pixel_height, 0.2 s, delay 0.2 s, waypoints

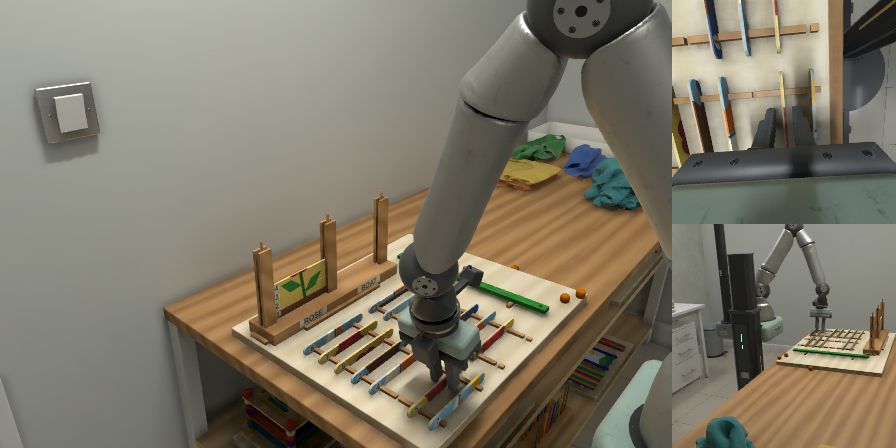R 157 555 671, 19 96 20, 73 0 -69, 20. Base. Camera 593, -1 40 92, 100 2 0

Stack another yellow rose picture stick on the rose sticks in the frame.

R444376038500500500480 B500500500
